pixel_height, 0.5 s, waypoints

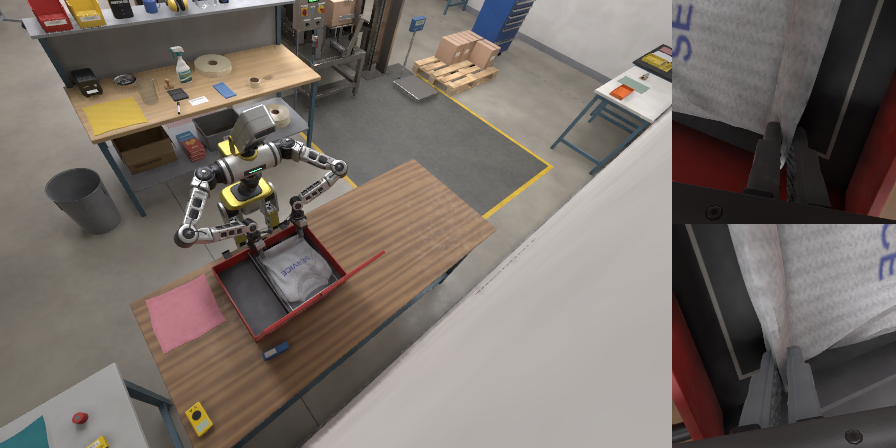R -195 1452 829, 27 93 -24, 58 -35 -74, 7. L -6 1452 976, 16 93 -32, -58 35 74, 7. Base. Camera 1512, 11 80 59, 99 -13 0

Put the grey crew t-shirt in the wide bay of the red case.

R261255052501500501498 L299234052501500501499 B500500500
